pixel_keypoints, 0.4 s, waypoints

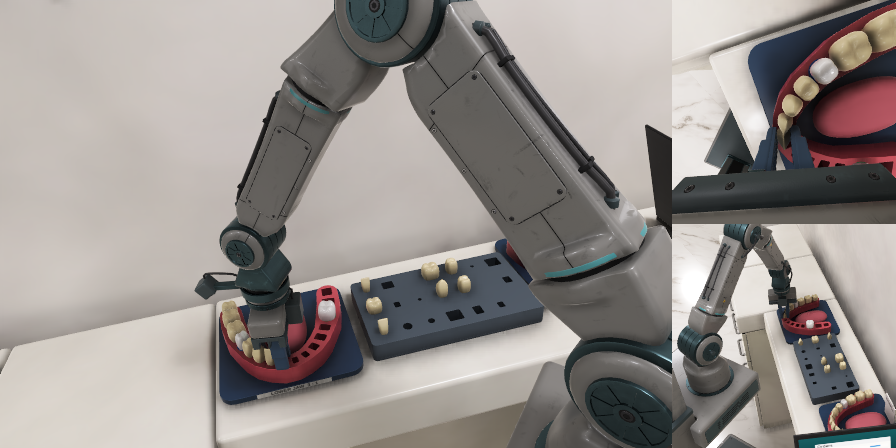R -84 206 775, 11 85 52, -1 -52 85, 15. Base. Camera 627, -11 -85 -52

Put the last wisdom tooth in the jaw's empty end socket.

R433607500445714492447678508 B500500500
